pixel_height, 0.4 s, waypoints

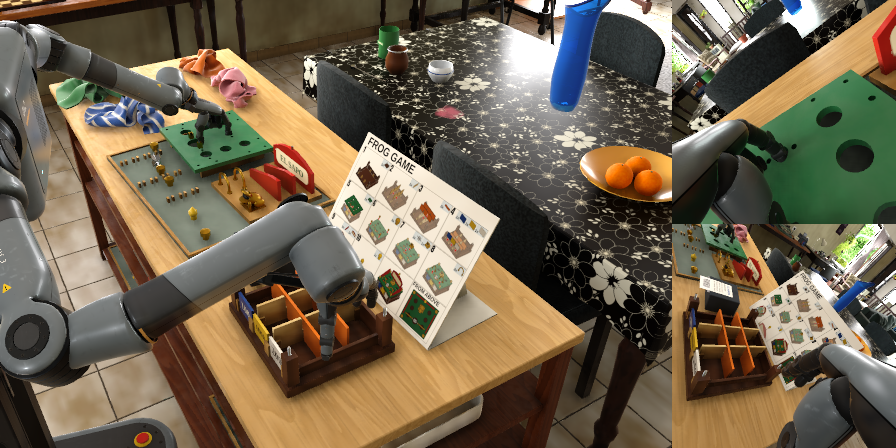R 1 701 730, -1 100 0, 29 0 96, 96, tips 17 -13 122, 29 106 123, 6 107 125, -18 107 121. L -363 927 1748, 0 100 0, -75 0 -66, 41, tips 14 -7 124, 27 -86 125, 6 -44 66, -13 -41 58. Base. Camera 983, 0 58 82, 100 1 0

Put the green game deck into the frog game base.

R338323283500500500500t500500500i500500500m500500500r500500500 L212115137500500500485t506467495i497533494m500500498r500500499 B500500500
